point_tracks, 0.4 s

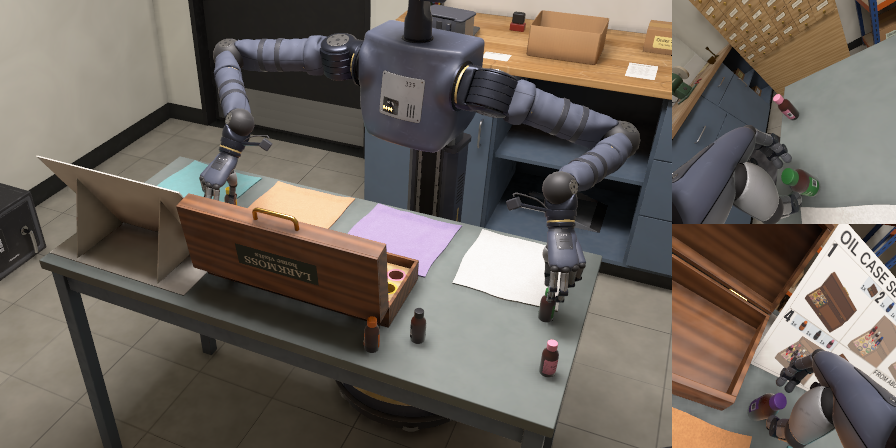R -292 -46 1875, 1 83 56, -58 46 -67, 38, tips 15 21 125, 24 73 126, 6 73 126, -10 40 66, -21 39 60. L 472 143 1575, 1 83 55, 0 -55 83, 38, tips 15 -20 124, 23 -73 126, 6 -73 125, -10 -40 66, -21 -39 59. Base. Camera 1885, -1 -83 -56
0: (218.4, 165.3, 1.809)
1: (230.7, 200.6, 1.895)
2: (215.7, 210.4, 1.856)
3: (0.015, 0.021, 0.125)
4: (0.024, 0.073, 0.126)
5: (0.006, 0.073, 0.126)
6: (-0.010, 0.040, 0.066)
7: (-0.021, 0.039, 0.060)
10: (558.8, 243.3, 1.508)
11: (547.0, 279.8, 1.599)
12: (553.5, 296.4, 1.551)
13: (0.015, -0.020, 0.124)
14: (0.023, -0.073, 0.126)
15: (0.006, -0.073, 0.125)
16: (-0.010, -0.040, 0.066)
17: (-0.021, -0.039, 0.059)
base: (0.000, 0.000, 0.000)

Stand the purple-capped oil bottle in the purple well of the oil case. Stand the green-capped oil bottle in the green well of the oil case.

0: (218.5, 166.2, 1.810)
1: (230.0, 202.0, 1.894)
2: (216.6, 210.7, 1.859)
3: (0.015, 0.027, 0.125)
4: (0.024, 0.068, 0.126)
5: (0.006, 0.068, 0.126)
6: (-0.010, 0.041, 0.066)
10: (558.6, 244.1, 1.509)
11: (547.2, 281.4, 1.597)
12: (552.9, 296.2, 1.554)
13: (0.015, -0.026, 0.124)
14: (0.023, -0.068, 0.126)
15: (0.006, -0.068, 0.125)
17: (-0.021, -0.040, 0.059)
